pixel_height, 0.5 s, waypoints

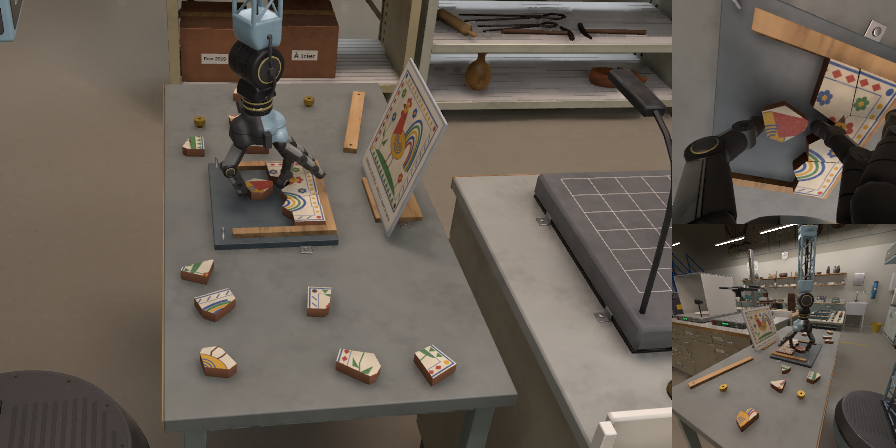R -93 969 1492, 3 100 2, 92 -4 40, 62, tips 0 -39 176, 30 126 155, 0 47 178, -30 126 155. Base. Camera 1013, 4 58 81, 100 -7 0

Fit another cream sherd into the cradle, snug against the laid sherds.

R254176058515500465499t500500500i500500500m500500500r500500500
